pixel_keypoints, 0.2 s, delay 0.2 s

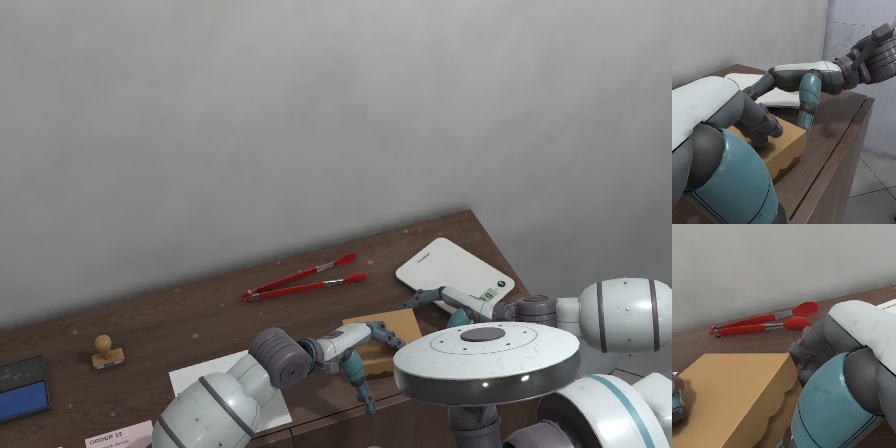R 169 225 1853, -78 59 23, -37 -72 58, 102, tips 21 -6 154, 29 119 156, 6 114 154. L 90 288 1718, 59 65 48, -38 75 -54, 119, tips 21 14 152, 30 -130 154, 7 -131 154. Camera 1462, -2 -73 -68

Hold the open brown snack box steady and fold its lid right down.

R627610500595700497566621502t500478489i500524489m500529492 L509667502532769501558679501t500500500i500500500m497502501
